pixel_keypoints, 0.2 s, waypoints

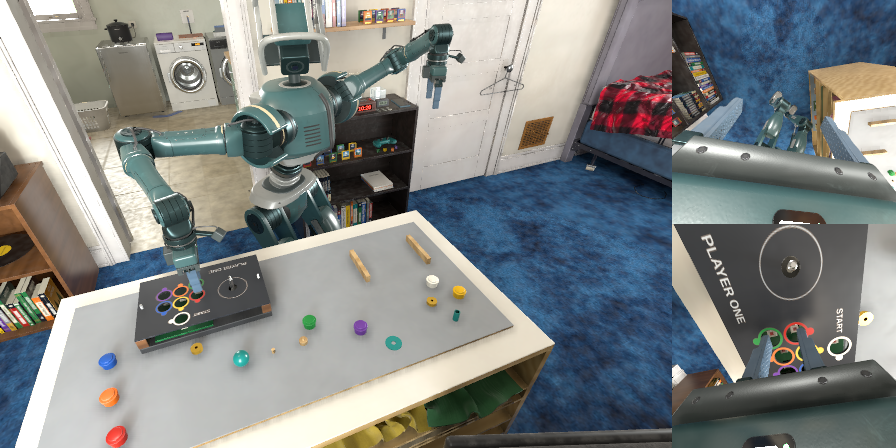R -344 140 887, 3 81 58, 36 53 -77, 36. L 344 -444 1287, 2 81 58, -2 58 -81, 110. Base. Camera 1573, -2 -81 -58

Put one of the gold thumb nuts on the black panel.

R382504464390553470397576465 L599260500598322500591306500 B500500500
